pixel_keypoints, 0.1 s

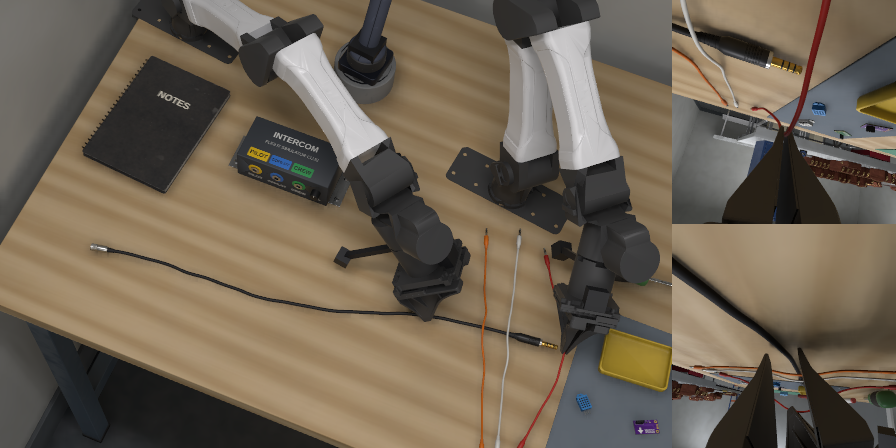R 133 124 1609, 50 69 53, 28 -70 65, 25. L 324 171 1548, -19 95 25, 98 19 3, 3. Camera 1492, 5 -46 -89

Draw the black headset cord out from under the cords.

R550543500585640501592610499 L748560500733681500721678500
